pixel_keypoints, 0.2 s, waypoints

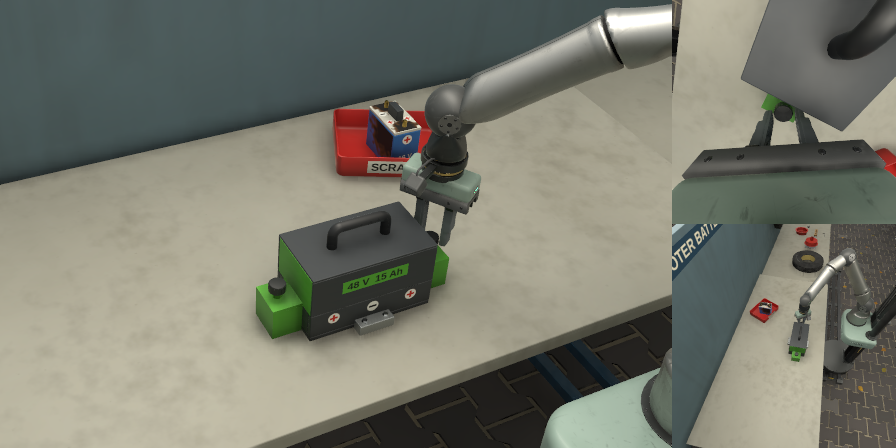R 151 13 1581, -6 78 63, -88 -34 34, 31. Camera 1918, 6 -78 -63

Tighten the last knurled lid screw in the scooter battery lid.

R604418500610514504577507497
